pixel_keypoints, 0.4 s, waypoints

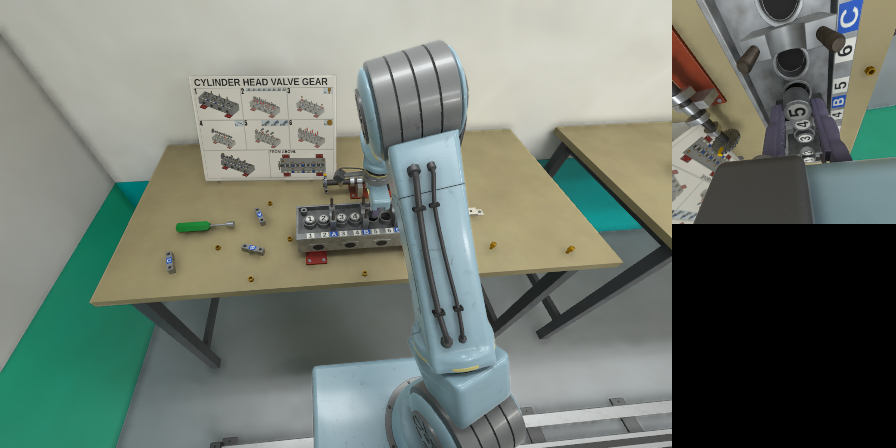R 99 -55 770, 0 64 77, 7 76 -64, 27. Base. Camera 672, 0 -64 -76

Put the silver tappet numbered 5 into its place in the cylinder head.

R540420508534465503536480511 B500500500
